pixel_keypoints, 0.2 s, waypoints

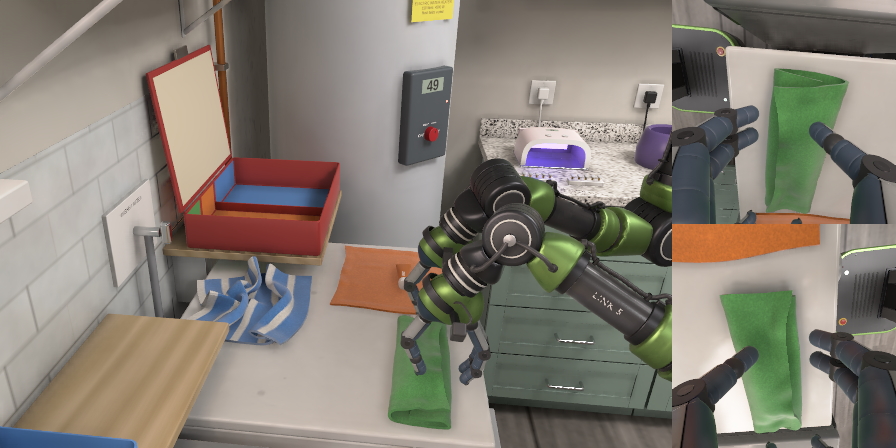R 179 145 1004, -1 91 42, 99 7 -12, 47, tips 0 -33 145, 12 31 147, -12 32 147. L 157 210 862, -1 91 42, -99 -7 11, 47, tips 0 33 146, 12 -31 147, -12 -31 147. Base. Camera 628, 1 -91 -42

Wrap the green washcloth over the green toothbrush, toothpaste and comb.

R604536497575626498621631496t500493500i500507500m500507500 L607607508574707508626713507t500507500i500493500m500493500 B500500500
